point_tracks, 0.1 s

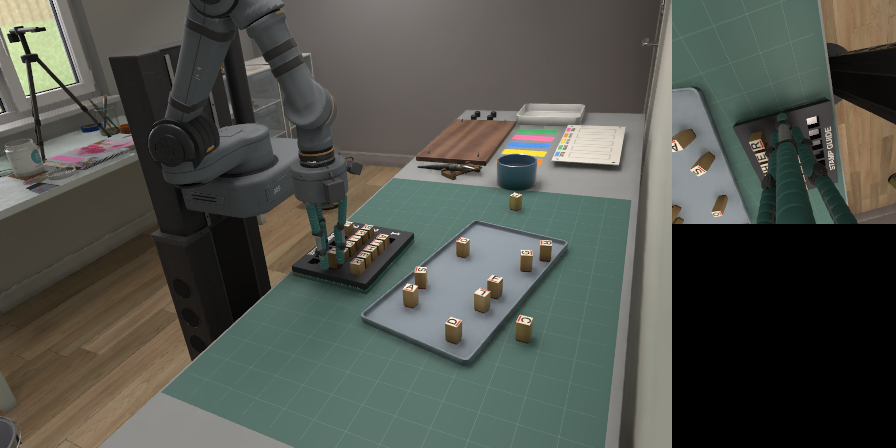R -11 66 989, 11 89 44, -99 6 11, 24. Base. Camera 546, -11 -89 -44
0: (321.9, 200.8, 0.937)
1: (340.3, 256.1, 0.987)
2: (318.2, 257.3, 0.992)
base: (0.000, 0.000, 0.000)

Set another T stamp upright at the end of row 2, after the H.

0: (322.3, 204.7, 0.941)
1: (338.2, 259.7, 0.991)
2: (321.2, 260.7, 0.995)
